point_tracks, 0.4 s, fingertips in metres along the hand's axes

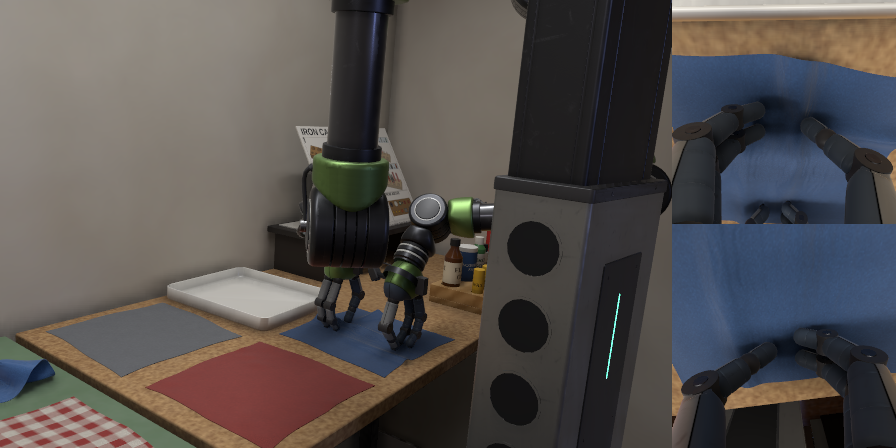R 118 217 1095, -5 98 20, 66 -12 75, 16, tips 0 -15 141, 12 17 144, -12 18 144. L 9 190 1187, -7 98 18, 65 -9 75, 33, tips 0 25 145, 12 -26 146, -12 -25 147. Base. Camera 1226, 6 -98 -19
0: (403.6, 278.2, 1.071)
1: (393.0, 343.1, 1.082)
2: (404.1, 338.0, 1.108)
3 thumb: (0.000, -0.015, 0.141)
4 index: (0.012, 0.017, 0.144)
5 middle: (-0.012, 0.018, 0.144)
10: (343.8, 259.8, 1.166)
11: (347.9, 315.2, 1.207)
12: (330.7, 320.7, 1.167)
13 thumb: (0.000, 0.025, 0.145)
14 index: (0.012, -0.026, 0.146)
15 middle: (-0.012, -0.025, 0.147)
base: (0.000, 0.000, 0.000)

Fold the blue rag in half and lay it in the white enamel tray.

0: (403.5, 278.0, 1.072)
1: (389.3, 344.6, 1.074)
2: (407.6, 336.2, 1.118)
3 thumb: (0.000, -0.029, 0.146)
4 index: (0.012, 0.029, 0.147)
5 middle: (-0.012, 0.029, 0.147)
10: (343.9, 259.7, 1.167)
11: (349.6, 314.6, 1.212)
12: (328.9, 321.2, 1.164)
13 thumb: (0.000, 0.034, 0.147)
14 index: (0.012, -0.027, 0.147)
15 middle: (-0.012, -0.027, 0.147)
